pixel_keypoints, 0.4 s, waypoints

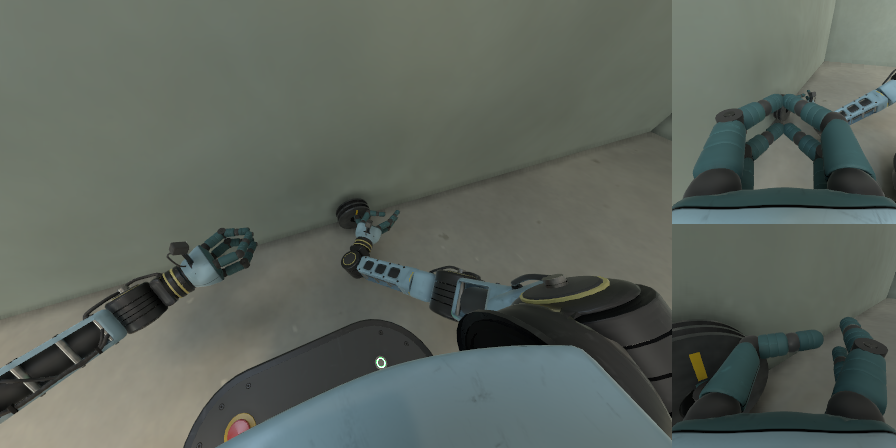R 148 -47 795, 41 -78 47, 91 32 -25, 25, tips 18 25 104, 19 66 131, -19 66 131, -19 -91 116. L -199 35 507, 72 -52 46, 70 57 -44, 0, tips 19 5 130, 19 -8 130, -19 -7 130, -19 6 130. Base. Head -22 52. Camera 710, 0 -61 -79

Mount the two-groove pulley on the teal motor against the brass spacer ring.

R529517492534474493546481497t500500501i500499500m500499500r500501499 L359571499415527496409517502t500499499i500504499m500503499r500498499 B500500500
